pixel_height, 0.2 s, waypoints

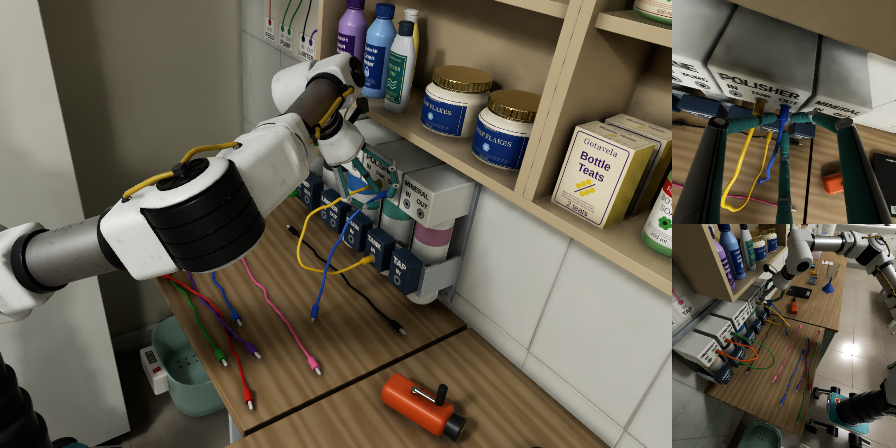R 125 508 900, 54 78 30, 34 12 -93, 25, tips 0 -20 199, 16 9 199, -16 10 199. Base. Camera 780, 4 54 84, 100 -8 0

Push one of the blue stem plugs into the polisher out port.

R367190291500499500519t500492500i508504500m492503501 B500500500
